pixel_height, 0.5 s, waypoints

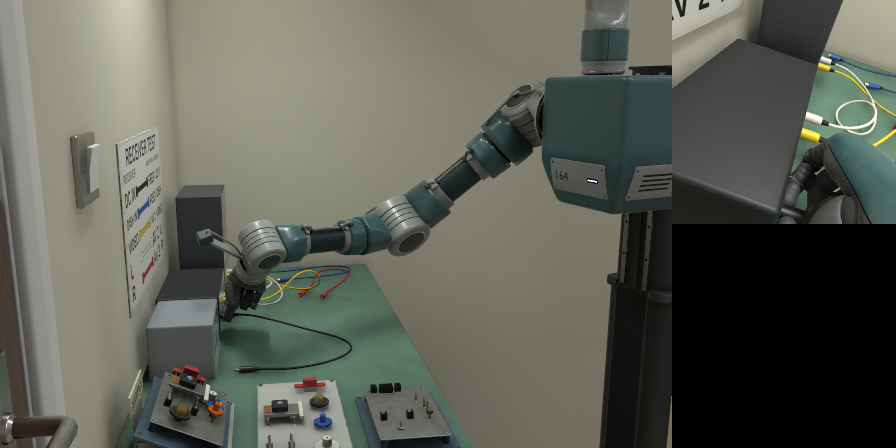R -227 458 1253, -37 93 -1, -6 -1 100, 1, tips 14 35 105, 18 58 109, 6 45 63, -10 43 55, -22 42 50. Base. Camera 495, 0 21 98, 100 1 0

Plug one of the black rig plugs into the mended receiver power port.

R233320033500500500506t503497501i499507499m500498507r500497507l500499504 B500500500
